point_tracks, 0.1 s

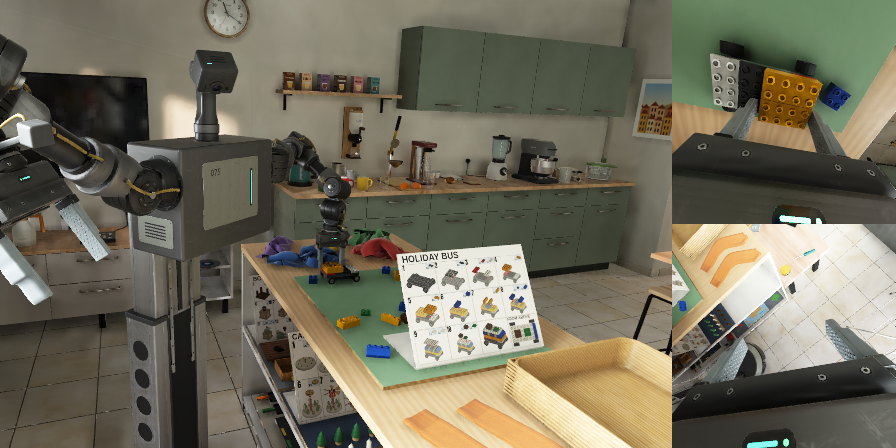R -303 50 580, 52 83 22, -8 31 -95, 110. L -19 149 1898, -5 97 25, -93 5 -36, 71. Base. Camera 702, 5 -97 -26
0: (-0.2, 177.7, 0.553)
1: (99.4, 246.7, 0.641)
2: (32.8, 291.8, 0.518)
10: (331.2, 232.0, 1.867)
11: (318.3, 263.9, 1.881)
12: (341.2, 262.0, 1.914)
base: (0.000, 0.000, 0.000)

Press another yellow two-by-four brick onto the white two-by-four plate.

0: (-0.3, 177.9, 0.553)
1: (99.4, 246.8, 0.641)
2: (32.7, 292.0, 0.518)
10: (331.5, 228.5, 1.864)
11: (318.5, 260.5, 1.878)
12: (341.5, 258.6, 1.910)
